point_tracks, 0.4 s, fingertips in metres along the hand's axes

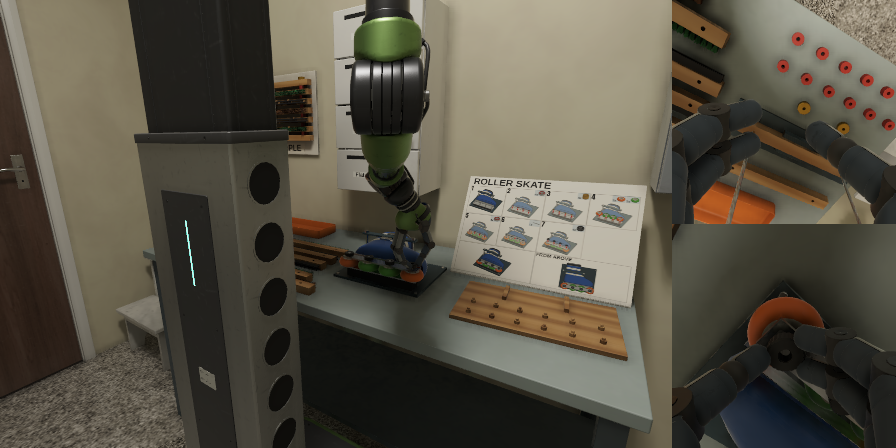R 196 95 930, 5 96 28, -97 11 -21, 15, tips 0 -17 145, 12 15 146, -12 15 146. L -419 -153 1177, 2 97 26, -98 -3 20, 28, tips 0 23 146, 12 -22 146, -12 -22 146. Base. Camera 426, -3 -97 -26
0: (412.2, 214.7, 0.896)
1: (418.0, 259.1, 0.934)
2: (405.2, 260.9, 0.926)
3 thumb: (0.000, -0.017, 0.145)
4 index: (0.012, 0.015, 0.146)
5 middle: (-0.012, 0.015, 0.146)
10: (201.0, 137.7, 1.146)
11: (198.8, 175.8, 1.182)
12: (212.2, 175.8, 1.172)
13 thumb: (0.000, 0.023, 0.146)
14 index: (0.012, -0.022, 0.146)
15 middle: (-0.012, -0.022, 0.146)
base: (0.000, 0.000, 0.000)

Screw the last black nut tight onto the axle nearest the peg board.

0: (412.1, 214.5, 0.899)
1: (414.9, 261.3, 0.921)
2: (408.6, 259.4, 0.937)
3 thumb: (0.000, -0.006, 0.142)
4 index: (0.012, 0.007, 0.144)
5 middle: (-0.012, 0.007, 0.143)
10: (201.1, 137.8, 1.146)
11: (198.8, 175.8, 1.182)
12: (212.4, 175.9, 1.173)
14 index: (0.012, -0.023, 0.147)
